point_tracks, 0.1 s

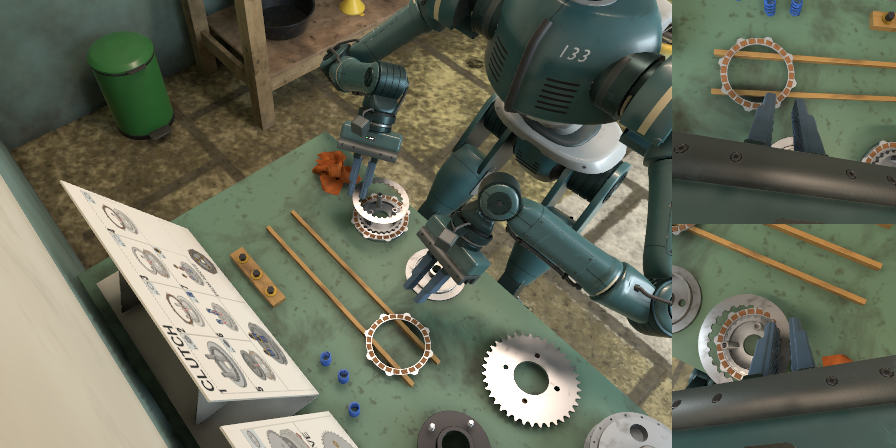R 41 -64 1044, -23 91 33, -96 -27 7, 13. L 135 109 914, -52 72 45, -50 -69 52, 19. Base. Camera 889, 0 -58 -81
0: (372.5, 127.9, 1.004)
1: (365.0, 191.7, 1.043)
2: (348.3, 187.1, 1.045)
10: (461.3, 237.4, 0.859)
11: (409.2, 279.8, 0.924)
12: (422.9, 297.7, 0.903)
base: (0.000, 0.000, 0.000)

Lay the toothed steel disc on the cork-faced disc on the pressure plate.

0: (373.0, 128.6, 1.006)
1: (362.5, 191.4, 1.045)
2: (352.3, 188.7, 1.046)
10: (469.1, 261.6, 0.839)
11: (419.8, 311.1, 0.896)
12: (438.4, 327.4, 0.879)
